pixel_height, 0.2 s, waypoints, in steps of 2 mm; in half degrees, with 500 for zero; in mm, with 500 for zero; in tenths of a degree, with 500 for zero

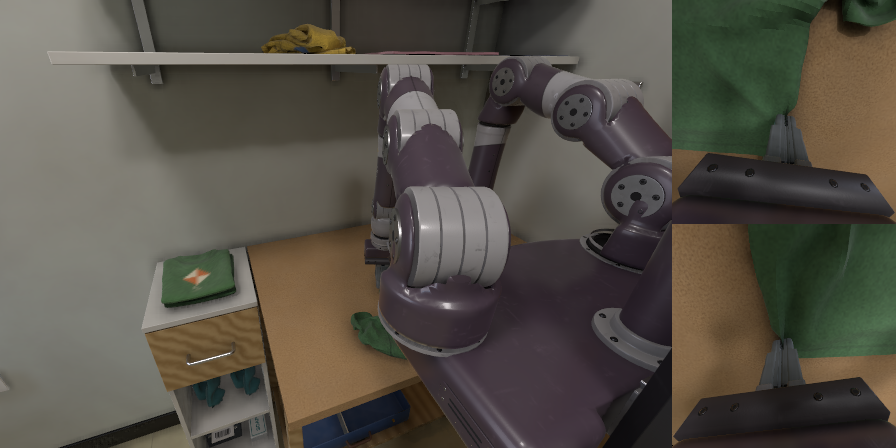R 355 523 730, 0 100 0, -98 0 -19, 3. L 121 526 677, 0 100 0, -100 0 2, 3. Base. Camera 1322, 0 46 89, 100 0 0

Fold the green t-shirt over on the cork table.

R459269398500500500497 L380282397500500500497 B500500500
